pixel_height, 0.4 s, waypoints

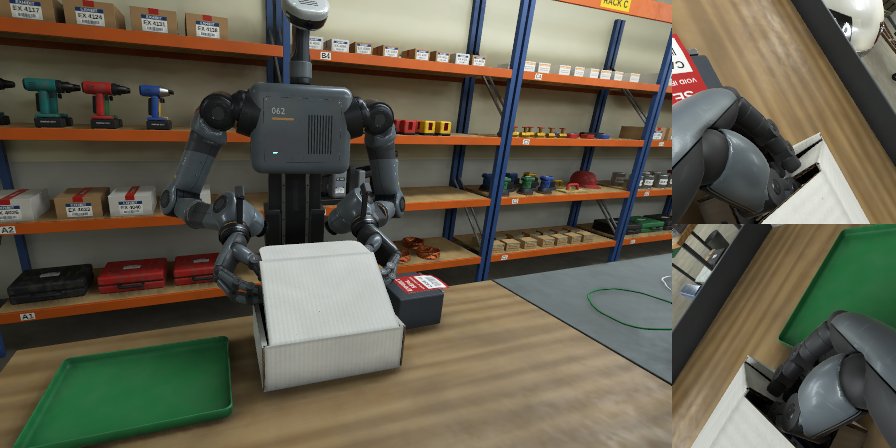R -129 313 610, 80 36 -48, -59 38 -71, 7, tips 17 32 125, 24 54 124, 6 57 126, -13 53 122. L 87 311 679, -36 34 -87, -89 -40 21, 6, tips 16 -33 125, 24 -54 124, 6 -57 126, -13 -53 121. Base. Camera 439, 1 29 96, 100 -4 0

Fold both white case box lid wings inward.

R259291115499498498493t507528490i500493498m500491496r500497499 L371277121497503500494t507474491i500507497m500510496r500502499 B500500500
